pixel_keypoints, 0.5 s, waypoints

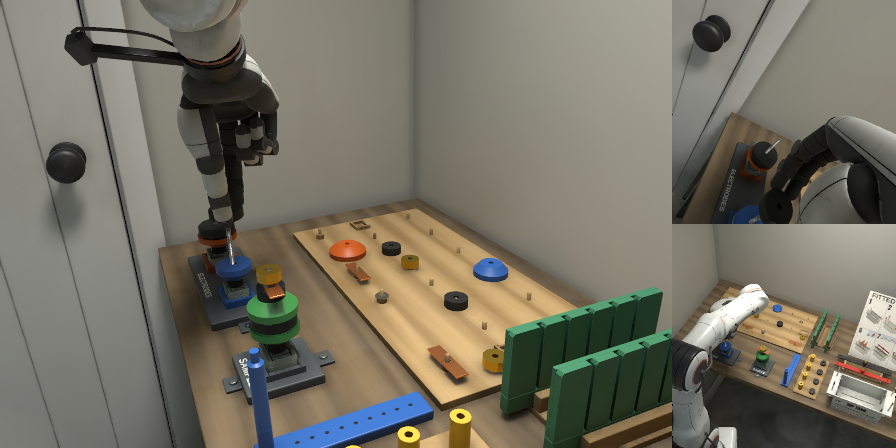R -141 -27 687, 7 92 39, -11 -38 92, 37, tips 21 38 177, 33 95 178, 9 96 178, -14 60 80, -31 60 72. Camera 1228, -5 -92 -38

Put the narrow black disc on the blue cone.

R374331503388480514390463494t501510498i499496499m499495498r499501499l501500500
